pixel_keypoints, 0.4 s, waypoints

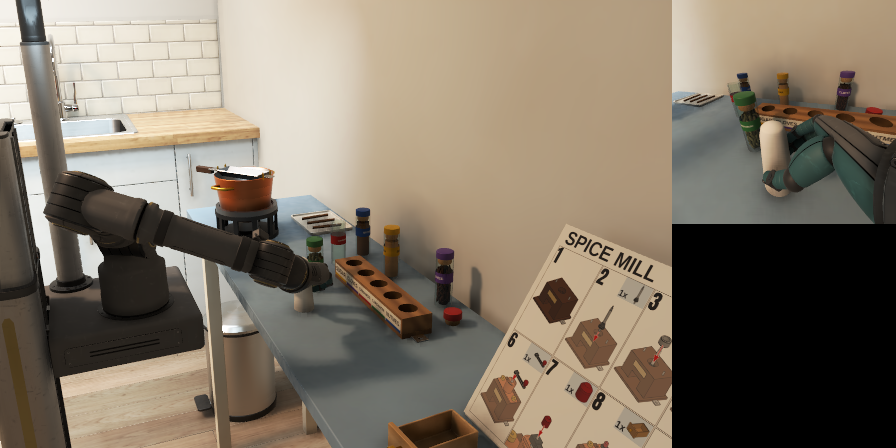R -60 118 1233, -27 42 86, 92 -13 36, 29, tips 13 17 105, 18 57 105, 3 58 105. Base. Camera 547, -1 -95 -31

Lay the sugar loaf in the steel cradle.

R475457497456519491473513488t500508499i500496499m500497499 B500500500
